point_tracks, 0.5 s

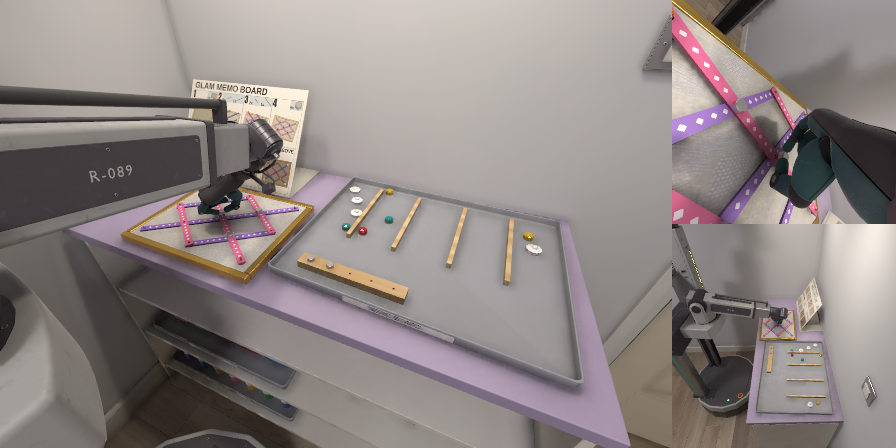R -285 -29 764, -19 52 84, -88 28 -38, 0, tips 17 34 104, 19 59 104, 6 33 79, -9 29 72, -17 31 64. Base. Camera 458, -1 -81 -58
0: (214.0, 181.3, 0.664)
1: (224.7, 210.5, 0.768)
2: (216.6, 212.6, 0.761)
3: (0.017, 0.034, 0.104)
4: (0.019, 0.059, 0.104)
5: (0.006, 0.033, 0.079)
6: (-0.009, 0.029, 0.072)
7: (-0.017, 0.031, 0.064)
base: (0.000, 0.000, 0.000)

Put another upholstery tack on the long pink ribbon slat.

0: (214.6, 183.3, 0.666)
1: (225.3, 212.1, 0.770)
2: (217.1, 214.3, 0.763)
3: (0.018, 0.035, 0.103)
4: (0.019, 0.057, 0.103)
5: (0.006, 0.034, 0.079)
6: (-0.009, 0.029, 0.071)
7: (-0.017, 0.031, 0.065)
